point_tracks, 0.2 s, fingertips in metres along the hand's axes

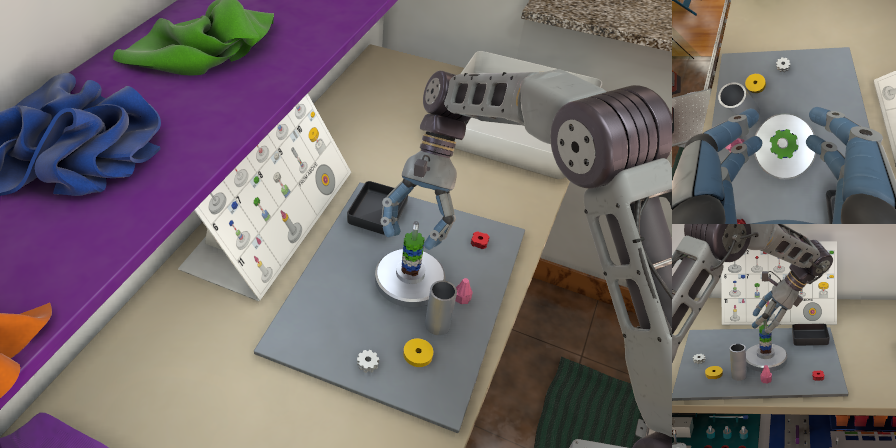R 138 19 1154, -25 95 17, -91 -29 31, 56, tips 18 -35 147, 18 36 147, -18 35 147, -18 -35 147. Base. Camera 1821, -1 -71 -71
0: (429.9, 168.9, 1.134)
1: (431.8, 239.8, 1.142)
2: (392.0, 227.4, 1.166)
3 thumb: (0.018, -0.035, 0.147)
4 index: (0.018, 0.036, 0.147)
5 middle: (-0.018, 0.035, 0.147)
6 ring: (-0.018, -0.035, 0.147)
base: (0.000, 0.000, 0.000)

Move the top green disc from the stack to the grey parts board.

0: (429.4, 172.4, 1.140)
1: (426.1, 241.3, 1.151)
2: (396.7, 232.0, 1.169)
3 thumb: (0.018, -0.025, 0.147)
4 index: (0.018, 0.024, 0.147)
5 middle: (-0.018, 0.023, 0.147)
6 ring: (-0.018, -0.023, 0.147)
